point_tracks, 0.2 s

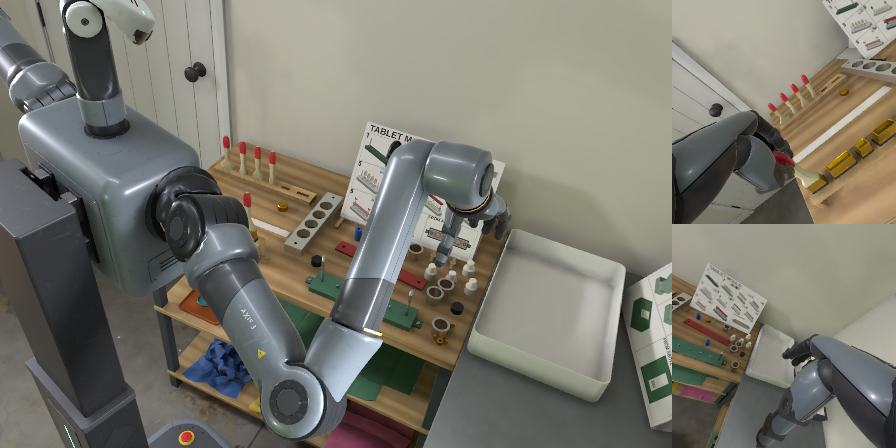R 203 27 939, -7 76 65, 66 -45 60, 96, tips 17 -13 122, 29 106 123, 6 107 125, -18 107 121. L -476 -154 1613, -3 72 69, -49 59 -64, 6, tips 15 -34 123, 24 -57 125, 6 -57 124, -14 -43 56. Base. Camera 1161, 7 -76 -65
0: (477.9, 179.8, 0.861)
1: (441.0, 257.5, 0.904)
2: (479.6, 223.6, 0.973)
3: (0.017, -0.013, 0.122)
4: (0.029, 0.106, 0.123)
5: (0.006, 0.107, 0.125)
6: (-0.018, 0.107, 0.121)
10: (154.9, 131.2, 1.531)
11: (159.4, 169.9, 1.605)
12: (165.9, 164.9, 1.622)
13: (0.015, -0.034, 0.123)
14: (0.024, -0.057, 0.125)
15: (0.006, -0.057, 0.124)
16: (-0.014, -0.043, 0.056)
base: (0.000, 0.000, 0.000)

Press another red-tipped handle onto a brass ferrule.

0: (477.8, 180.0, 0.861)
1: (440.9, 257.8, 0.904)
2: (479.6, 223.8, 0.973)
10: (155.4, 133.6, 1.535)
11: (160.7, 171.5, 1.611)
12: (165.6, 167.7, 1.624)
13: (0.022, -0.071, 0.103)
14: (0.022, -0.035, 0.115)
15: (0.006, -0.037, 0.113)
16: (-0.013, -0.043, 0.056)
